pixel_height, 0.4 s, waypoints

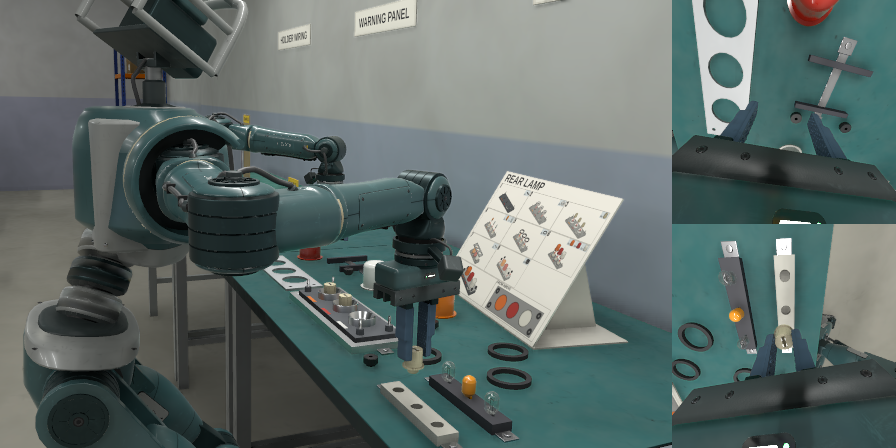R 113 332 851, 0 100 0, -84 0 -55, 22. L -8 333 1566, 1 100 0, 93 -1 38, 70. Base. Camera 419, 0 19 98, 100 -2 0

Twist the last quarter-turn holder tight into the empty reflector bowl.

R392311102500446501490 L328236086 B500500500
